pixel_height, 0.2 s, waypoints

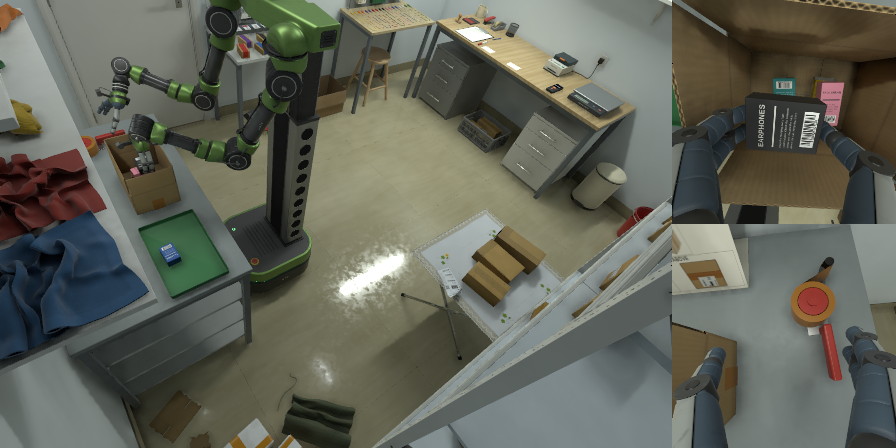R -826 1142 1365, -47 82 -34, -59 0 81, 126, tips 0 -75 145, 12 74 146, -12 74 147. L -603 1140 1134, -6 100 -4, -58 0 81, 69, tips 0 43 145, 12 -43 147, -12 -44 147. Base. Camera 1333, 13 77 62, 99 -16 0

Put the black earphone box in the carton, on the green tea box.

R107120191500500500500t500499500i500499500m500500500 L149180086500500501485t500487499i500512499m500511499 B500500500
